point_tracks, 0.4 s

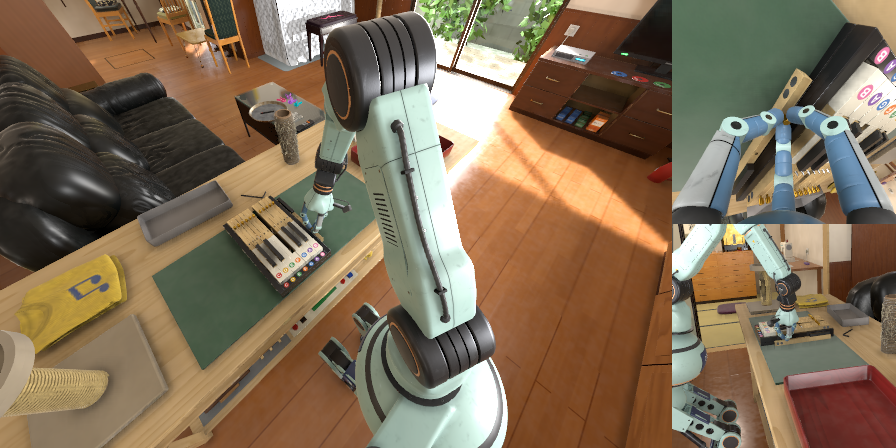R -78 9 761, -25 74 62, -67 34 -67, 6, tips 0 -9 147, 11 6 148, -10 5 148. Base. Camera 673, 0 -57 -82
0: (319.3, 196.8, 0.686)
1: (314.7, 224.2, 0.770)
2: (309.1, 226.9, 0.752)
3: (0.000, -0.009, 0.147)
4: (0.011, 0.006, 0.148)
5: (-0.010, 0.005, 0.148)
base: (0.000, 0.000, 0.000)

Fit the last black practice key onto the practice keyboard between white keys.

0: (319.3, 196.9, 0.686)
1: (314.1, 224.5, 0.768)
2: (309.7, 226.6, 0.755)
3: (0.000, -0.005, 0.144)
4: (-0.006, -0.002, 0.141)
5: (0.003, 0.000, 0.142)
